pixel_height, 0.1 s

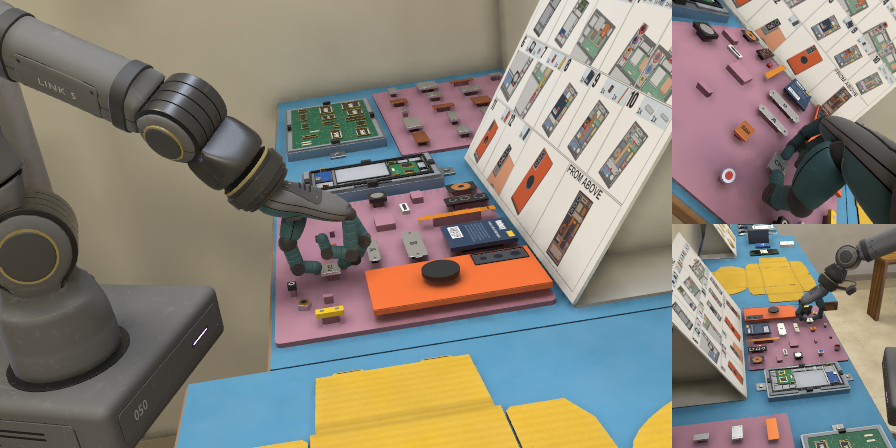R -53 340 672, 2 100 1, 100 -2 7, 8, tips 15 24 91, 15 52 92, 6 37 57. Base. Camera 352, -6 39 92, 99 14 0

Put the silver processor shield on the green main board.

R331270014500500500492t500503498i500497499m500501498 B500500500
